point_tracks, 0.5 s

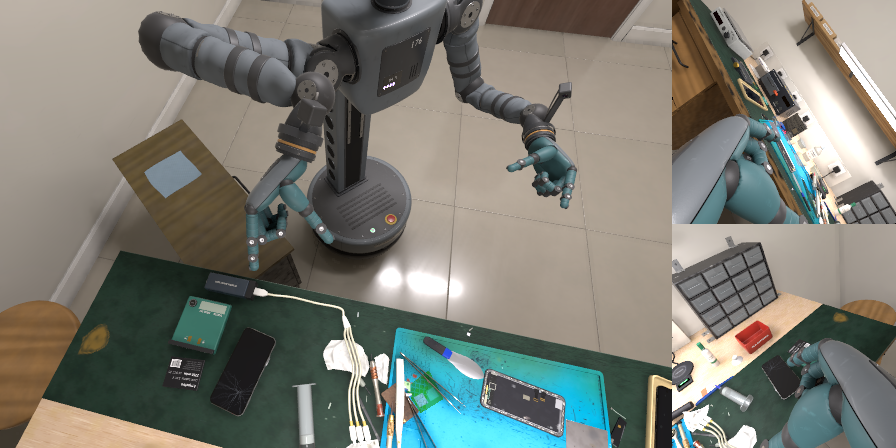R -68 38 498, 31 91 26, -94 34 -7, 71, tips 15 -12 123, 16 105 124, 6 43 76, -10 39 70, -21 39 61. L 401 -77 664, -71 58 -39, -70 -64 31, 72, tips 15 12 123, 16 -105 124, 6 -44 74, -10 -40 66, -22 -39 60. Camera 677, -2 -44 -90
0: (259.2, 171.5, 0.466)
1: (318.0, 238.2, 0.501)
2: (259.5, 259.2, 0.495)
3: (0.015, -0.012, 0.123)
4: (0.016, 0.105, 0.124)
5: (0.006, 0.043, 0.076)
6: (-0.010, 0.039, 0.070)
7: (-0.021, 0.039, 0.061)
10: (564.3, 154.0, 0.712)
11: (517.3, 170.5, 0.679)
12: (558.4, 198.7, 0.650)
13: (0.015, 0.012, 0.123)
14: (0.016, -0.105, 0.124)
15: (0.006, -0.044, 0.074)
16: (-0.010, -0.040, 0.066)
17: (-0.022, -0.039, 0.060)

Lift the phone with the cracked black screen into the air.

0: (261.2, 193.5, 0.477)
1: (305.7, 263.6, 0.512)
2: (260.7, 274.4, 0.511)
3: (0.015, 0.006, 0.126)
4: (0.015, 0.087, 0.127)
5: (0.007, 0.044, 0.074)
6: (-0.010, 0.040, 0.066)
7: (-0.021, 0.039, 0.059)
10: (552.4, 160.8, 0.714)
11: (510.3, 174.5, 0.671)
12: (536.5, 200.9, 0.658)
13: (0.015, -0.005, 0.126)
14: (0.016, -0.088, 0.127)
15: (0.007, -0.044, 0.074)
16: (-0.010, -0.041, 0.066)
17: (-0.021, -0.039, 0.059)
